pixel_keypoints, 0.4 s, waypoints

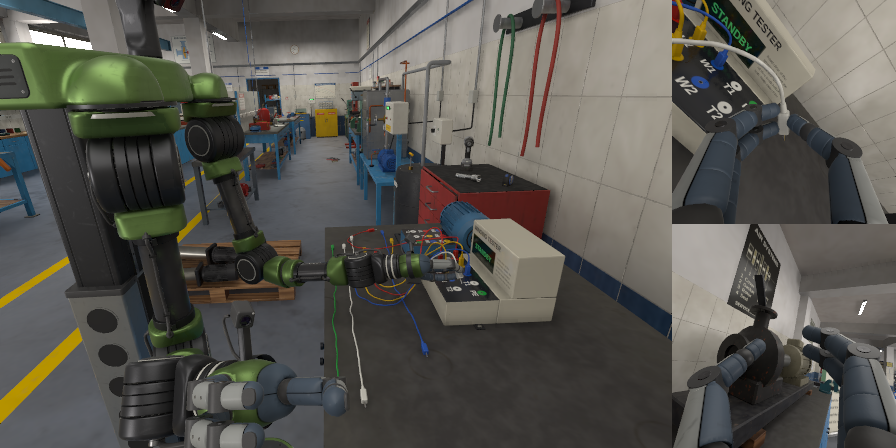R -29 120 228, 45 -32 -83, -89 -8 -45, 40, tips 0 -29 145, 12 28 147, -12 28 146. L 296 116 870, 96 12 25, 28 -37 -88, 7, tips 0 12 144, 12 -13 146, -12 -12 146. Base. Camera 1531, -3 -94 -35

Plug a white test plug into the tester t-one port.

R411750500499761504405784495t500500500i500501500m500500500 L584561575627558569624556562t500488495i500512495m500511495 B500500500
